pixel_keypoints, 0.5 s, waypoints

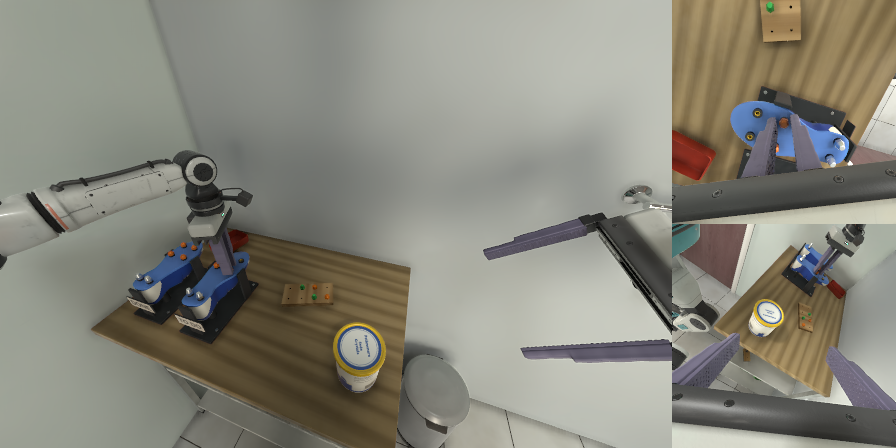R 250 103 326, -74 37 57, 3 -82 58, 128. L -276 107 589, 0 84 55, 13 54 -83, 20. Base. Camera 537, 0 -83 -55

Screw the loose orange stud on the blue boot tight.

R797576500 L379503499393566510394555492 B500500500
